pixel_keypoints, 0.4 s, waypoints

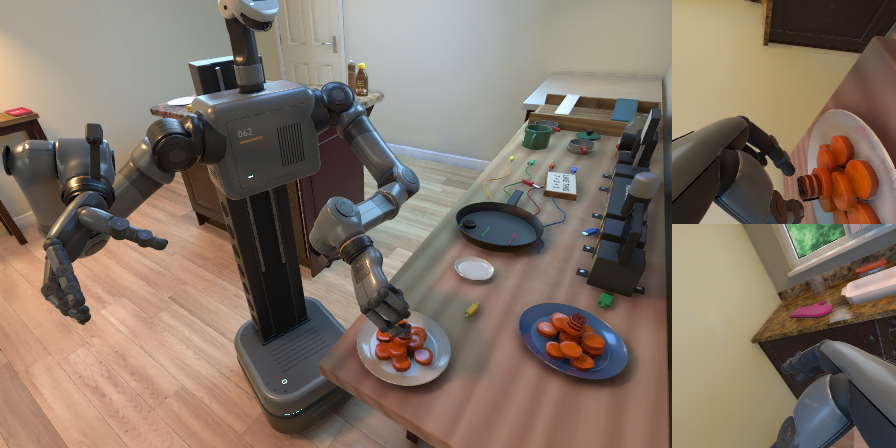R -280 60 465, 82 56 -11, -48 57 -66, 96, tips 17 -13 122, 29 106 123, 6 107 125, -18 107 121. L 119 172 641, 75 65 16, 18 -43 89, 15, tips 17 -24 124, 25 -66 125, 6 -45 65, -13 -42 58. Camera 576, -7 -84 -54

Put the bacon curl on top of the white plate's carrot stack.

R217491499321527501242616500 L509520507558571522558598492t500514500i501483500m500501508r500502507
